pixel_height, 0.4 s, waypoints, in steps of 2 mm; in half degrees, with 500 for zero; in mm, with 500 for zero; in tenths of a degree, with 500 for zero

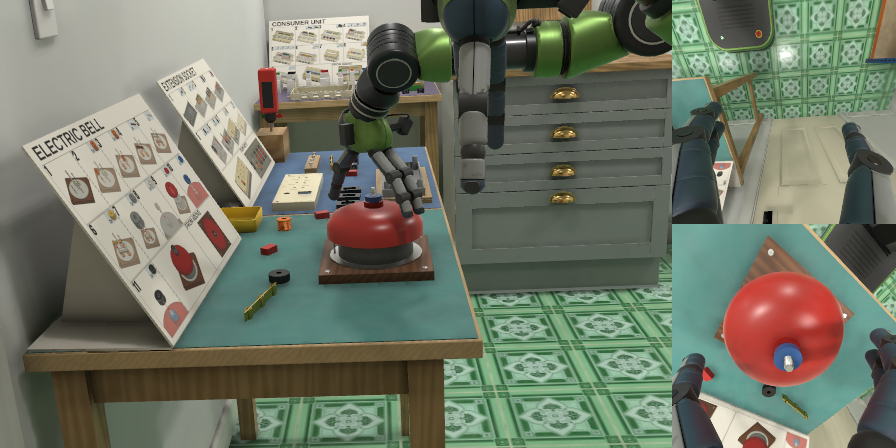R 35 342 1179, 3 100 -4, 62 -5 -78, 126, tips 0 -93 134, 12 92 135, -12 92 135. L 105 140 623, 0 100 0, -21 0 -98, 126, tips 0 75 145, 12 -74 147, -12 -74 147. Base. Camera 1255, -2 30 95, 100 6 0

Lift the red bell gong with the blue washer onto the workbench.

R372223442500501500500t500500499i500500500m500500500 L476150557 B500500500
